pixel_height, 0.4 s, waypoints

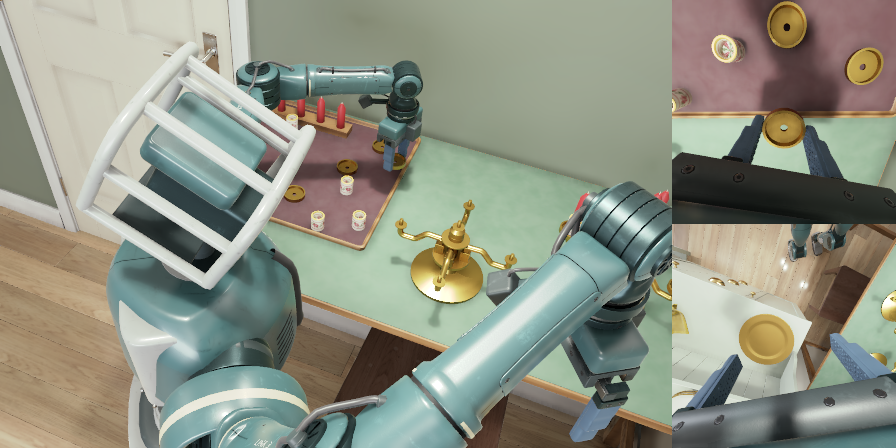R 247 567 356, 0 100 0, -20 0 98, 110. L 177 957 1156, 0 100 0, 59 0 81, 49. Base. Camera 1040, 3 71 70, 100 -4 0

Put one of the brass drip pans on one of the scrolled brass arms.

R556374473 L442176147500512501495
